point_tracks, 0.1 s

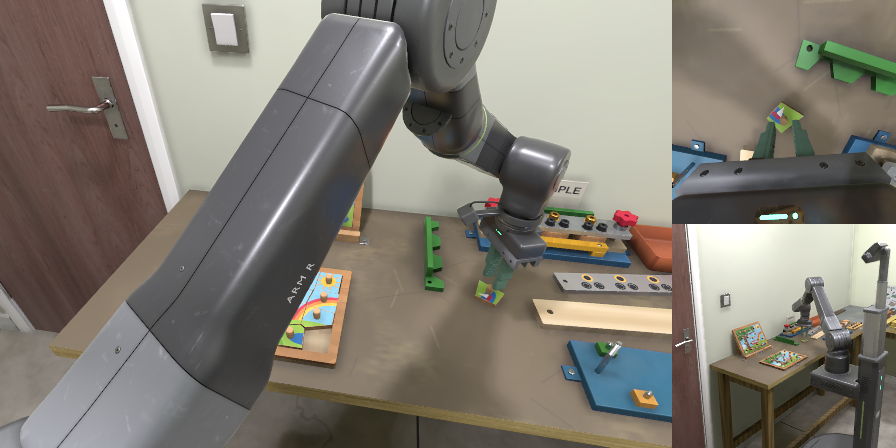R 290 96 682, -2 80 60, -19 -59 79, 23. Base. Camera 1331, 2 -80 -60
0: (513.9, 223.1, 0.611)
1: (500.1, 284.4, 0.665)
2: (487.8, 267.7, 0.699)
base: (0.000, 0.000, 0.000)

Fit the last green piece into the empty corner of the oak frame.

0: (513.2, 225.5, 0.613)
1: (499.7, 286.4, 0.667)
2: (487.3, 269.7, 0.701)
